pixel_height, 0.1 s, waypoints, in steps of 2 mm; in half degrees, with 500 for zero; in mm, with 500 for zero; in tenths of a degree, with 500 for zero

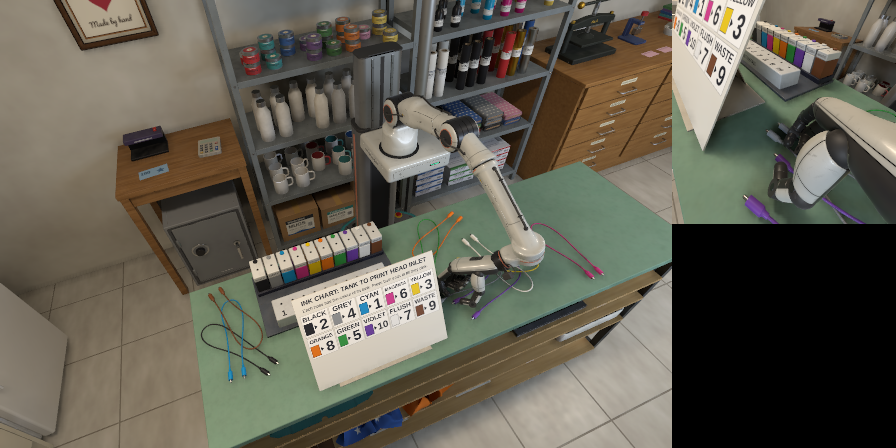R 316 1104 669, -25 90 -35, -81 0 58, 16, tips 24 40 155, 25 93 157, 9 61 106, -14 57 94, -30 55 85. Base. Camera 1960, -5 73 69, 100 7 0

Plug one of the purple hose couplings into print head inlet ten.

R455301428500500500500t500500500i499501500m501500499r499500500l501500500 B500501500
